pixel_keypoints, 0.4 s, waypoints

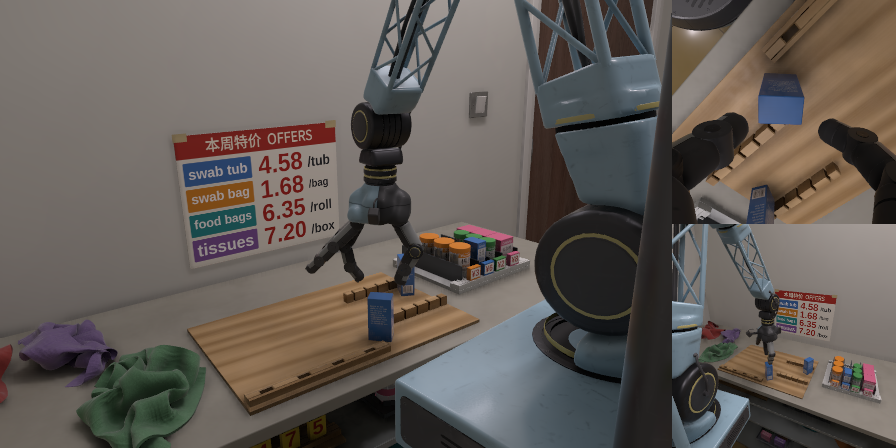R 82 93 940, 1 96 29, -97 -6 24, 58, tips 0 -42 176, 30 124 157, 0 39 178, -30 125 157. Camera 499, -4 -96 -28

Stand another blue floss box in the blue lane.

R544515516565606514522600516t500500500i500500500m500500500r500500500
